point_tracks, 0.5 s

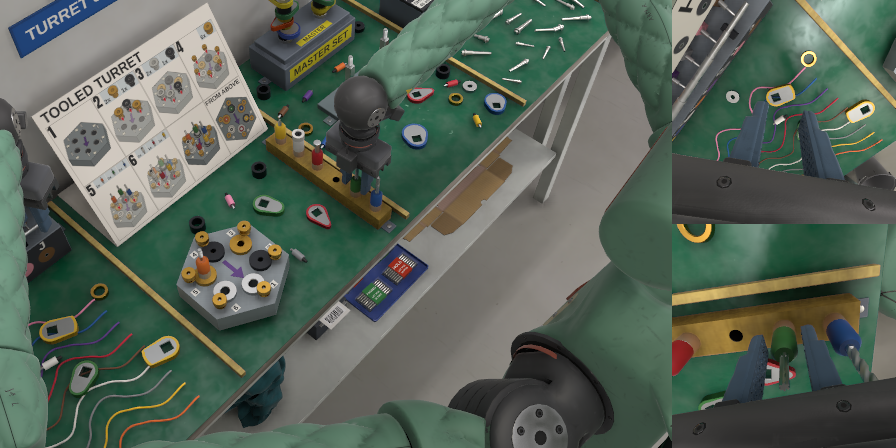R 38 -78 1447, -1 58 82, 80 49 -34, 32. L -460 -6 1180, -2 58 82, 97 19 -12, 29. Base. Camera 1198, 2 -58 -82
0: (357.8, 137.9, 1.349)
1: (344.1, 174.5, 1.456)
2: (366.7, 187.7, 1.438)
10: (5.1, 169.1, 1.082)
11: (46.4, 222.5, 1.177)
12: (16.2, 216.2, 1.183)
base: (0.000, 0.000, 0.000)

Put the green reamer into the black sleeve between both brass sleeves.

0: (357.9, 137.5, 1.349)
1: (351.1, 178.6, 1.450)
2: (359.9, 183.7, 1.443)
10: (5.3, 169.1, 1.082)
11: (46.5, 222.4, 1.177)
12: (16.4, 216.2, 1.183)
